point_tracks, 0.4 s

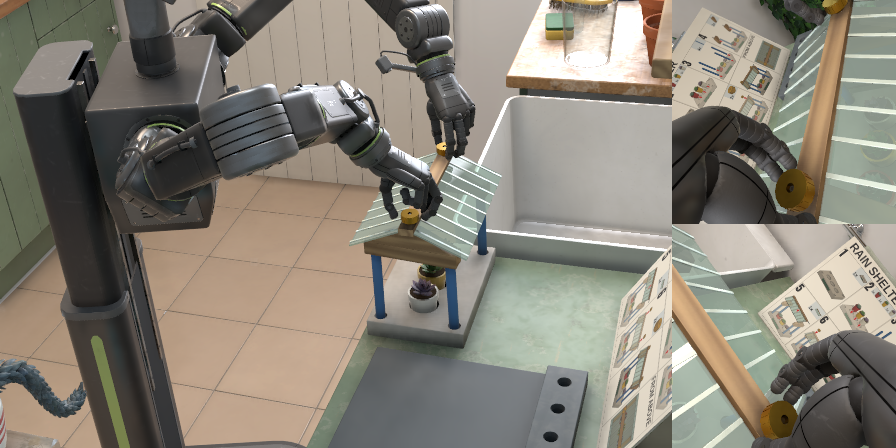R 110 -19 1529, 6 84 53, 100 -4 -6, 34, tips 12 16 104, 20 62 105, 5 63 106, -8 35 52, -18 33 48. L 182 -129 1693, 8 83 55, -40 -48 78, 33, tips 13 -17 104, 20 -63 105, 5 -62 105, -8 -34 54, -18 -33 48. Base. Camera 1043, -8 -84 -53
0: (406.2, 139.3, 1.465)
1: (390.5, 210.9, 1.531)
2: (426.3, 209.5, 1.527)
3: (0.012, 0.016, 0.104)
4: (0.020, 0.062, 0.105)
5: (0.005, 0.063, 0.106)
6: (-0.008, 0.035, 0.052)
7: (-0.018, 0.033, 0.048)
10: (443.4, 80.0, 1.627)
11: (437.0, 138.9, 1.714)
12: (452.4, 152.4, 1.672)
13: (0.013, -0.017, 0.104)
14: (0.020, -0.063, 0.105)
15: (0.005, -0.062, 0.105)
16: (-0.008, -0.034, 0.054)
17: (-0.018, -0.033, 0.048)
base: (0.000, 0.000, 0.000)

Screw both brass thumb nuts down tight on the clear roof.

0: (405.4, 141.0, 1.460)
1: (394.7, 218.0, 1.513)
2: (423.7, 205.6, 1.535)
3: (0.013, 0.017, 0.104)
4: (0.020, 0.063, 0.105)
5: (0.005, 0.063, 0.105)
6: (-0.008, 0.034, 0.055)
7: (-0.017, 0.033, 0.049)
10: (442.0, 78.8, 1.626)
11: (429.8, 142.0, 1.703)
12: (458.5, 148.2, 1.677)
13: (0.013, -0.016, 0.104)
14: (0.020, -0.062, 0.105)
16: (-0.009, -0.034, 0.054)
17: (-0.018, -0.033, 0.049)
